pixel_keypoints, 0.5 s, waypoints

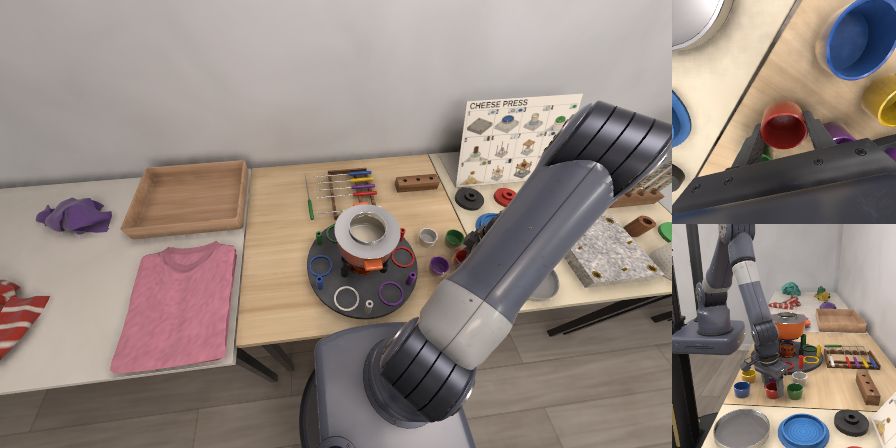R 393 108 832, -15 51 85, -51 70 -50, 55. Base. Head -7 54. Camera 765, 0 -58 -81

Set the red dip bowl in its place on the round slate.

R654511456630528459626554461 B500500500
